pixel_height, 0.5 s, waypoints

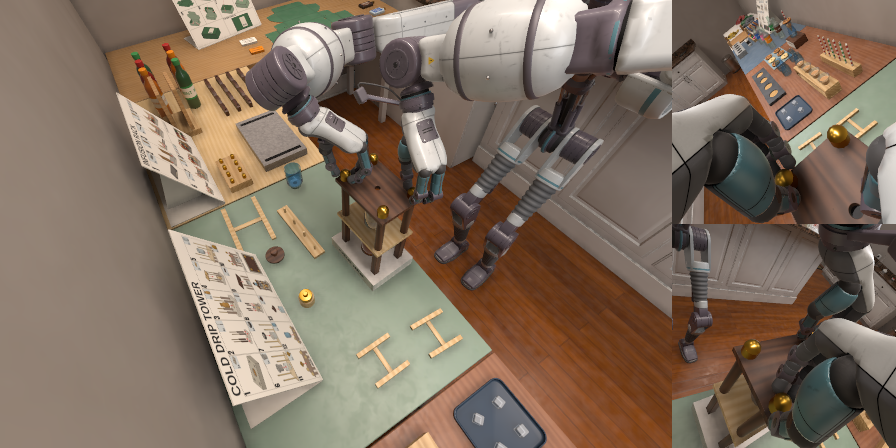R 0 530 521, 0 100 0, 96 0 -28, 21, tips 22 37 153, 34 79 155, 9 78 154. L 150 530 462, 0 100 0, -40 0 92, 21, tips 22 -37 154, 33 -79 155, 9 -78 155. Base. Camera 861, -3 82 58, 100 4 0

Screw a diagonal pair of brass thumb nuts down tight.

R344171330500578500479t503528490i498486496m499487495 L412189330501578500479t503471490i498513496m499513495 B500500500
